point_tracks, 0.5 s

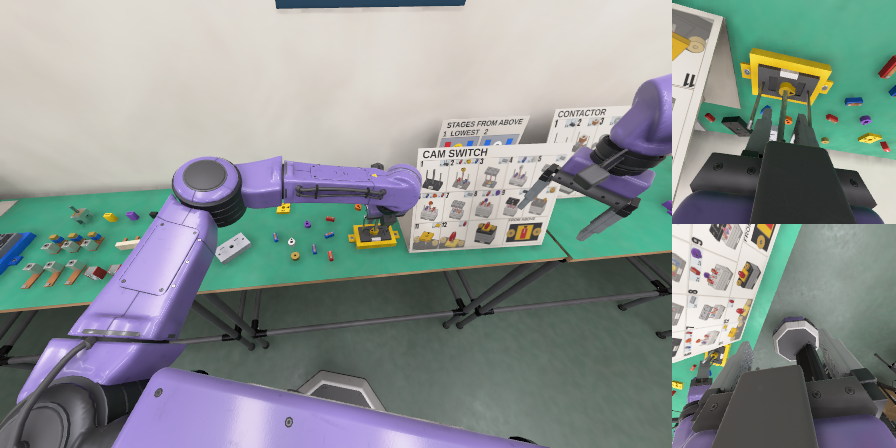R 425 -15 437, 0 63 77, 65 59 -48, 94. L 119 -19 647, -4 26 97, -99 9 -7, 34. Base. Camera 586, 0 -63 -77
0: (611.8, 163.8, 0.344)
1: (522.3, 199.7, 0.464)
2: (588.0, 233.2, 0.409)
10: (387.2, 202.1, 0.532)
11: (367.0, 217.4, 0.646)
12: (385.4, 215.7, 0.649)
base: (0.000, 0.000, 0.000)

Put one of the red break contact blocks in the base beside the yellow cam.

0: (612.0, 163.8, 0.344)
1: (522.4, 199.7, 0.464)
2: (588.1, 233.2, 0.409)
10: (368.1, 199.1, 0.483)
11: (354.8, 218.5, 0.599)
12: (377.8, 224.2, 0.587)
